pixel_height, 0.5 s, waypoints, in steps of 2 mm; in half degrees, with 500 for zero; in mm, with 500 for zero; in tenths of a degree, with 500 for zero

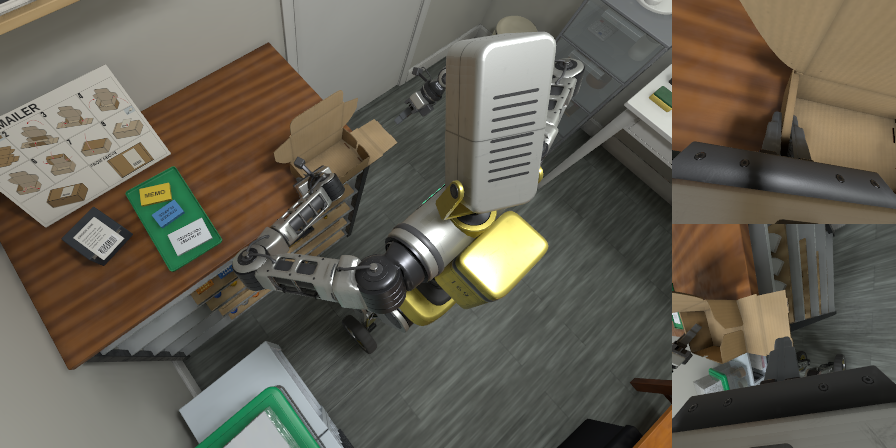R 258 999 745, -57 80 -17, 59 54 60, 0. L -58 1020 527, -40 76 50, 78 0 63, 9. Base. Camera 1921, 4 94 35, 100 -5 0

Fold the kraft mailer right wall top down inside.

R394131422459491507500 L301178450500500500491
